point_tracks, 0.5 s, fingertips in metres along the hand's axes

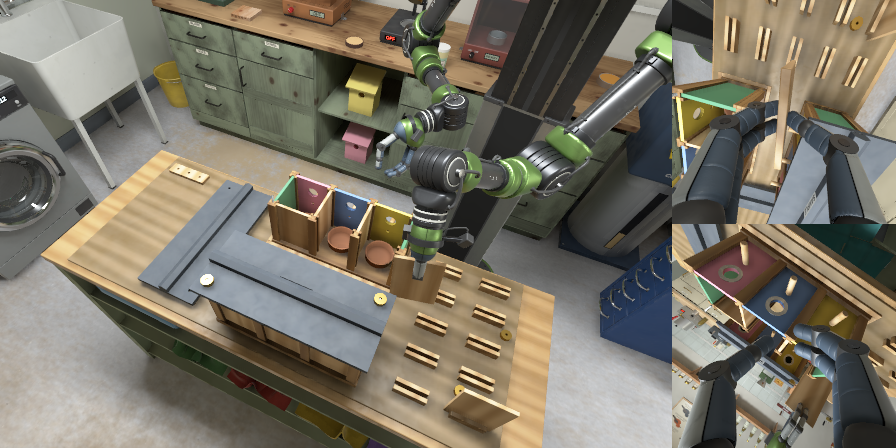R 135 -153 1024, -56 79 24, 79 42 45, 22, tips 0 -20 145, 12 19 147, -12 19 146. L 175 88 786, 7 57 82, -25 80 -54, 3, tips 0 10 145, 12 -10 146, -12 -10 146. Base. Camera 936, 4 -62 -78
0: (410.7, 130.1, 0.995)
1: (378.6, 163.6, 1.015)
2: (389.7, 171.0, 1.033)
3 thumb: (0.000, -0.020, 0.145)
4 index: (0.012, 0.019, 0.147)
5 middle: (-0.012, 0.019, 0.146)
10: (424.9, 233.8, 0.688)
11: (417.0, 269.5, 0.780)
12: (418.3, 260.2, 0.792)
13 thumb: (0.000, 0.010, 0.145)
14 index: (0.012, -0.010, 0.146)
15 middle: (-0.012, -0.010, 0.146)
base: (0.000, 0.000, 0.000)

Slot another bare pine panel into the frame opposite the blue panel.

0: (410.5, 130.1, 0.995)
1: (378.5, 163.7, 1.015)
2: (389.5, 170.9, 1.033)
4 index: (0.012, 0.018, 0.146)
10: (375.8, 179.4, 0.692)
11: (372.7, 221.7, 0.784)
12: (375.1, 214.4, 0.794)
13 thumb: (0.000, -0.004, 0.138)
14 index: (0.012, 0.001, 0.141)
15 middle: (-0.012, 0.003, 0.141)
